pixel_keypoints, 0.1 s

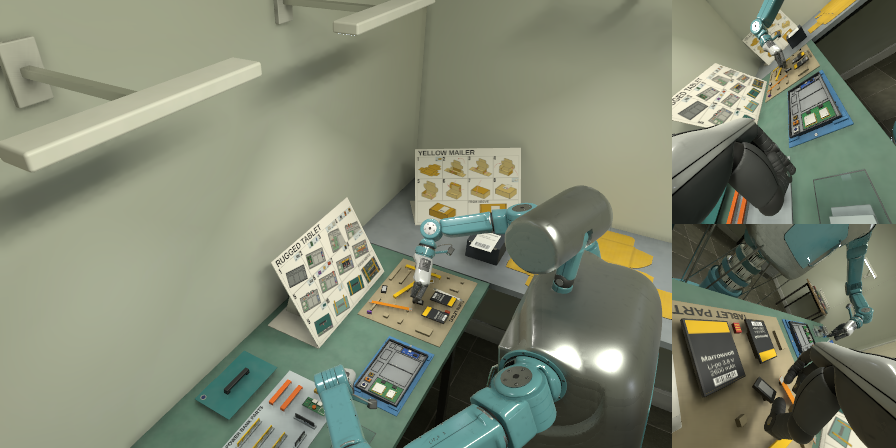R 252 235 1667, -27 82 51, -16 49 -86, 13, tips 17 27 106, 17 67 108, 6 43 75. L 26 445 1281, 2 84 55, -13 55 -83, 0, tips 21 -44 80, 18 -48 125, 6 -43 74. Base. Camera 1145, -2 -84 -55

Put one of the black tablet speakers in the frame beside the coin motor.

R593568501579607499579614504t500500500i500500500m500500500 L509717500t500500500i500500500m500500500
